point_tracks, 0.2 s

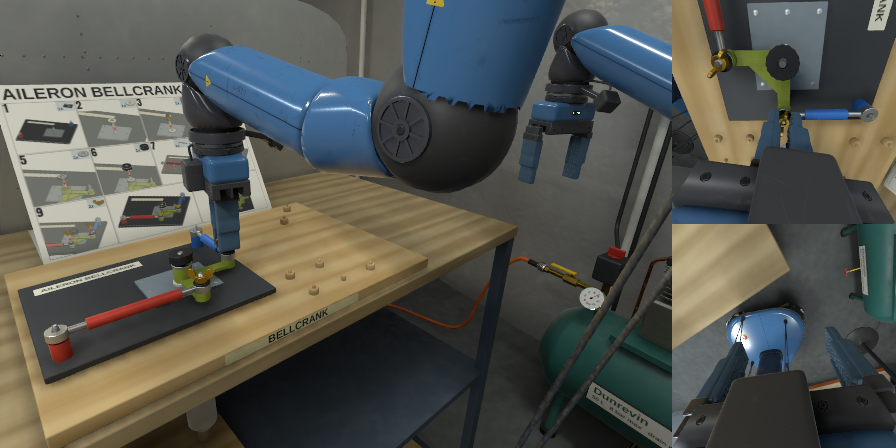R 383 -91 724, -2 93 37, 94 -11 33, 94. L -153 21 566, -2 93 37, -50 -33 80, 13. Camera 308, 2 -93 -37
0: (564.1, 102.6, 0.679)
1: (524.0, 174.6, 0.705)
2: (572.4, 170.0, 0.743)
10: (217.9, 152.6, 0.521)
11: (222.3, 233.6, 0.579)
12: (228.9, 242.1, 0.552)

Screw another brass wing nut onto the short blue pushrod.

0: (564.1, 102.6, 0.680)
1: (523.9, 174.6, 0.705)
2: (572.4, 170.0, 0.743)
10: (218.4, 153.7, 0.521)
11: (227.8, 235.8, 0.575)
12: (224.4, 241.7, 0.556)
